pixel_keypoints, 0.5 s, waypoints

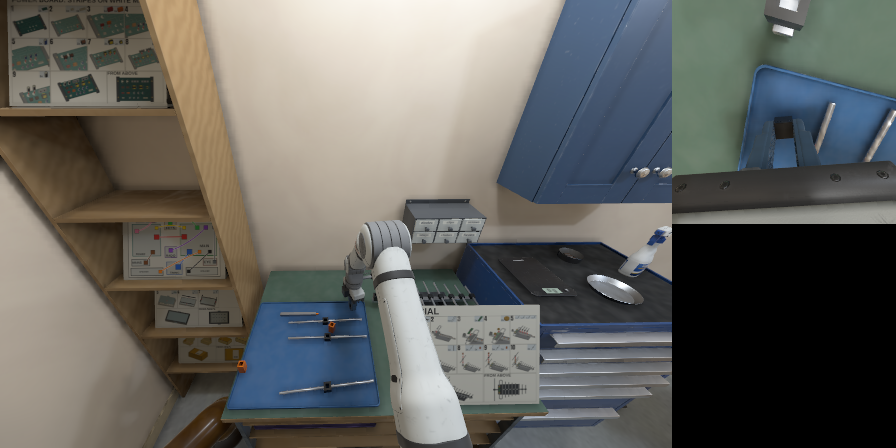R 69 343 949, 0 86 51, 34 48 -81, 19. Base. Camera 1619, 0 -86 -51

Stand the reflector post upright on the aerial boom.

R516593508513620500516625516 B501500500
